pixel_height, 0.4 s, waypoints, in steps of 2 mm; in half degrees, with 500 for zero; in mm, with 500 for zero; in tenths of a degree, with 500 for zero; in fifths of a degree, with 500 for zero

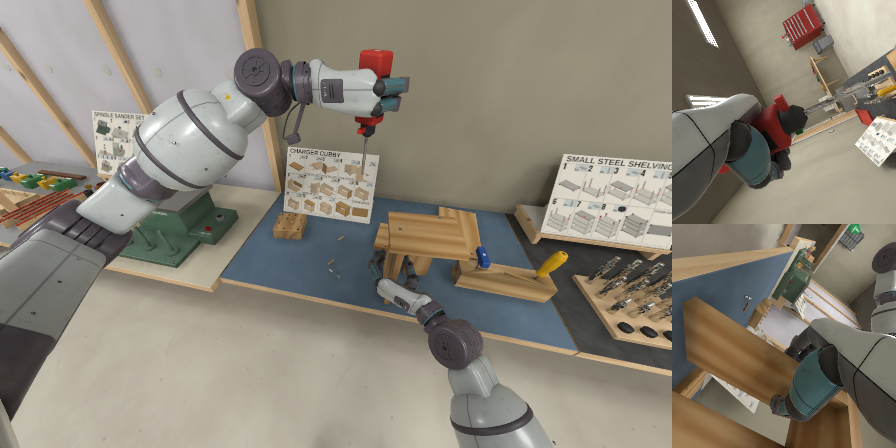R 168 510 427, 16 -1 99, -99 1 16, 46, tips 21 25 153, 30 91 154, 5 92 155. L 124 90 483, 85 2 53, -53 11 84, 0, tips 13 -56 141, 27 -38 131, 8 -44 97. Base. Head 13 41. Camera 1443, 0 66 76, 100 0 0

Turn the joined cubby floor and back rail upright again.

R392252466500500500499t500500500 L400091677500500501500t504481492i499503497m501505495 B500500500
